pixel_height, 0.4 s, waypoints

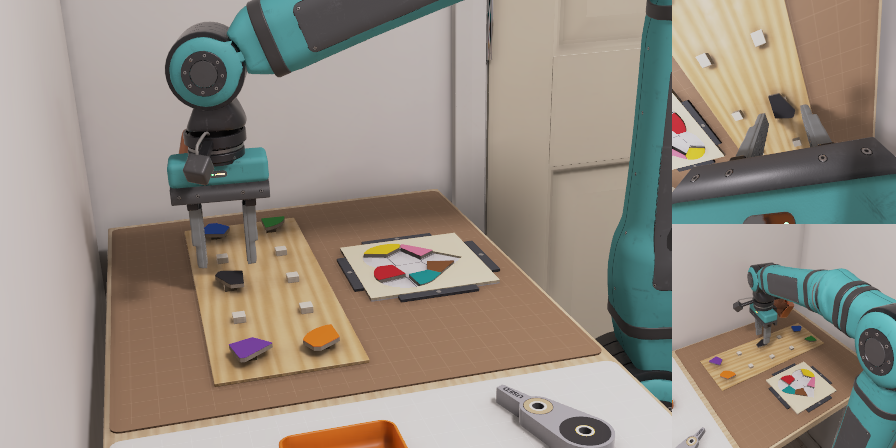R -148 412 979, 0 100 0, -99 0 -13, 46. Camera 457, -2 36 93, 100 5 0

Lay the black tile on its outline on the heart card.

R227265029
